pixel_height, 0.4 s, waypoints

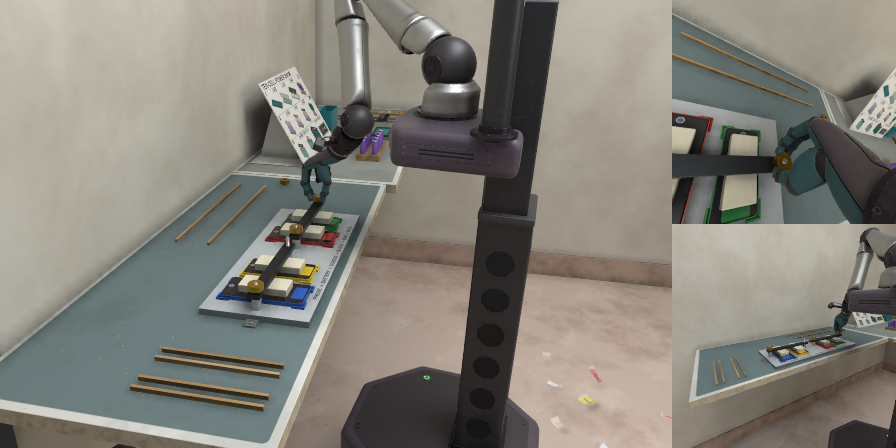R -43 507 1385, 0 100 0, -76 0 65, 19, tips 14 29 124, 23 60 125, 6 66 125, -10 43 56, -22 42 51. Base. Camera 573, 0 39 92, 100 -1 0

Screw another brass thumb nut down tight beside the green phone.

R316196065500501500502t500498500i500503500m500502500r500500500l500500500 B500500500
